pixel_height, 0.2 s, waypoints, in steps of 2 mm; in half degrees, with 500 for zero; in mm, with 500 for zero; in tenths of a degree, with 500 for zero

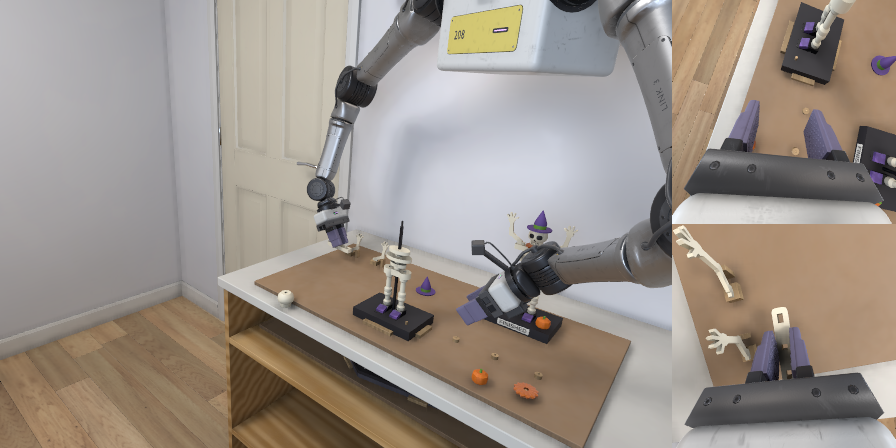R 36 490 1295, 38 84 -38, -71 0 -70, 17. L 296 430 798, -59 71 39, 54 0 84, 57. Base. Camera 1366, 2 32 95, 100 -5 0

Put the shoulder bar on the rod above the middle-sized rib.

R348234456499499499484 L488326457500495500500 B500500500
